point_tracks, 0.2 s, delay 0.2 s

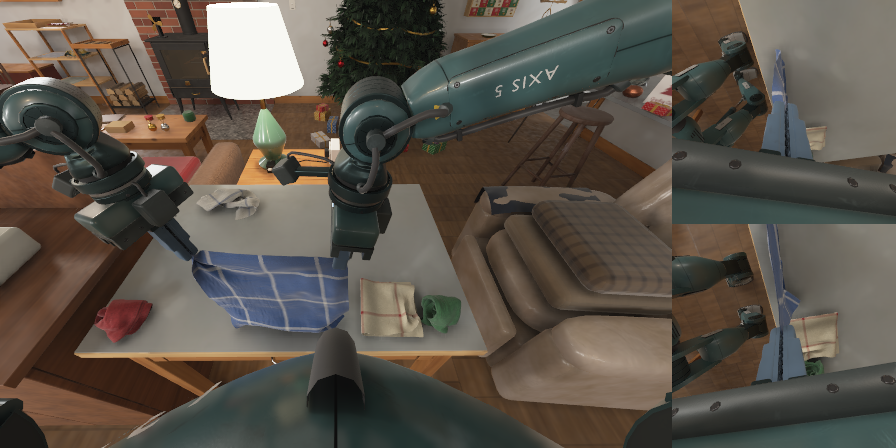R 6 52 371, -14 70 70, 0 -70 71, 2. L -235 41 385, 18 70 69, 40 -69 60, 2. Base. Head 0 45. Camera 1319, 0 -71 -71
0: (354.5, 195.5, 0.287)
1: (339.2, 263.8, 0.363)
2: (339.1, 252.1, 0.379)
10: (125.3, 187.7, 0.302)
11: (189.6, 243.9, 0.391)
12: (178.8, 254.6, 0.378)
base: (0.000, 0.000, 0.000)
head: (-0.001, 0.786)

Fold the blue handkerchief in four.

0: (352.5, 201.3, 0.329)
1: (339.1, 261.7, 0.405)
2: (339.0, 250.7, 0.421)
10: (150.6, 195.9, 0.342)
11: (203.6, 244.6, 0.433)
12: (193.9, 254.7, 0.419)
